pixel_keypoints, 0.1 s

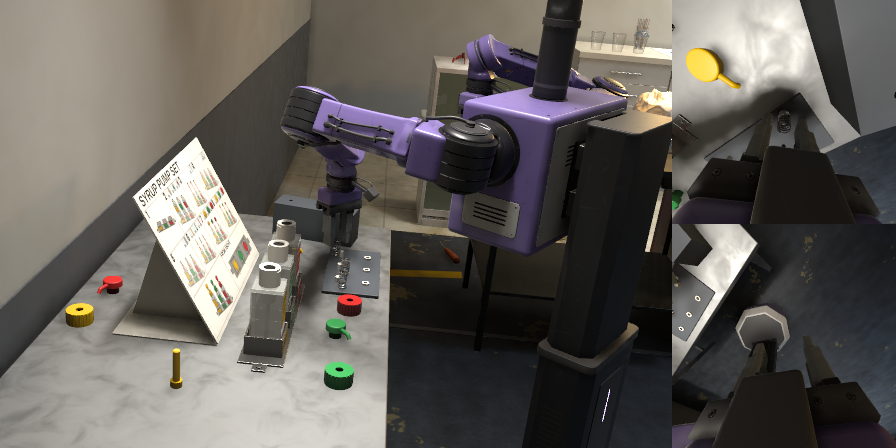R 323 -190 1850, -8 93 35, 66 -22 72, 52. L 1 33 1796, -8 93 35, 78 -16 61, 34. Base. Camera 705, 8 -93 -35

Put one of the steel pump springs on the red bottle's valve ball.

R641304500 L504447500508518500490524500 B500500500
